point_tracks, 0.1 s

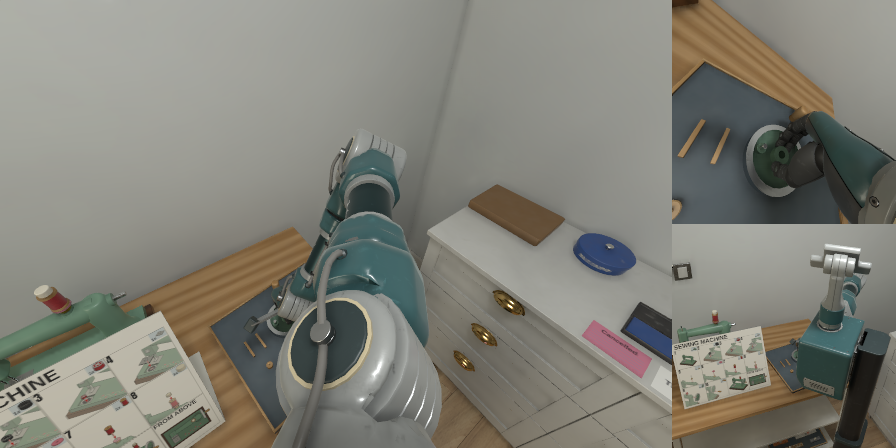R -139 253 788, 1 73 68, -48 -60 64, 19, tips 15 28 124, 23 62 125, 6 62 125, -10 40 59, -21 40 53. Base. Head -80 43. Camera 755, 0 -73 -68
0: (278.8, 289.3, 0.706)
1: (287.6, 319.5, 0.775)
2: (282.5, 308.1, 0.800)
3: (0.015, 0.028, 0.124)
4: (0.023, 0.062, 0.125)
5: (0.006, 0.062, 0.125)
6: (-0.010, 0.040, 0.059)
7: (-0.021, 0.040, 0.053)
base: (0.000, 0.000, 0.000)
head: (-1.398, 0.745)

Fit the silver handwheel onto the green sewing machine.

0: (277.7, 285.8, 0.696)
1: (285.8, 314.5, 0.770)
2: (282.6, 307.5, 0.786)
3: (0.017, 0.051, 0.116)
4: (0.021, 0.049, 0.120)
5: (0.006, 0.052, 0.121)
6: (-0.010, 0.041, 0.057)
7: (-0.021, 0.041, 0.052)
